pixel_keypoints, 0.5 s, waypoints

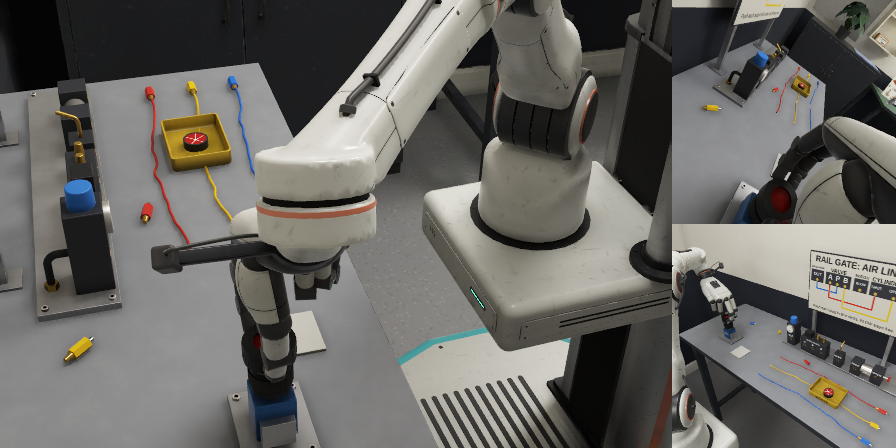R -66 113 966, -1 81 58, -21 -57 79, 46, tips 21 33 177, 34 100 177, 9 100 178, -14 61 79, -31 59 72. Camera 786, 0 -81 -59

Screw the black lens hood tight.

R429521498441702497426634500t500499500i500502500m500501500r500500500l501500500
